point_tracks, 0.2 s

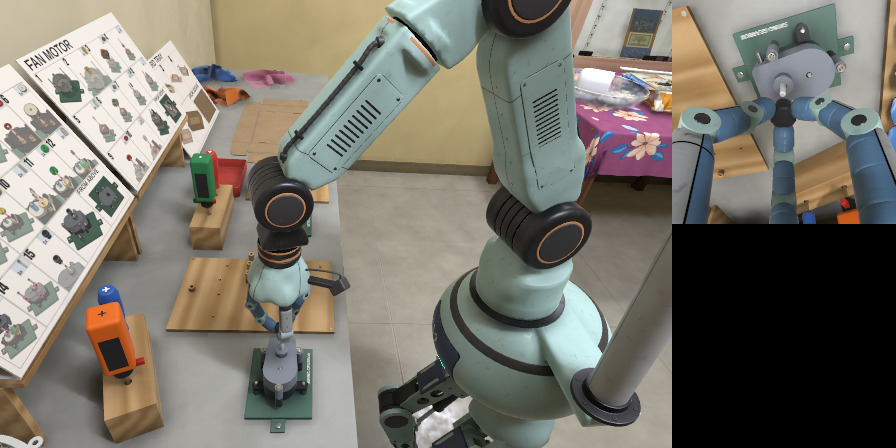R -90 163 668, -8 80 60, -67 40 -62, 14, tips 0 -16 146, 13 7 146, -12 7 146. Base. Camera 671, 8 -80 -60
0: (278.7, 269.7, 0.597)
1: (286.8, 318.5, 0.679)
2: (270.7, 330.3, 0.658)
3: (0.000, -0.016, 0.146)
4: (0.013, 0.007, 0.146)
5: (-0.012, 0.007, 0.146)
base: (0.000, 0.000, 0.000)

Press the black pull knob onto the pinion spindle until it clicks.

0: (279.6, 276.6, 0.606)
1: (284.4, 326.3, 0.683)
2: (275.1, 333.2, 0.671)
3: (0.000, -0.002, 0.138)
4: (-0.006, -0.004, 0.134)
5: (0.007, -0.004, 0.134)
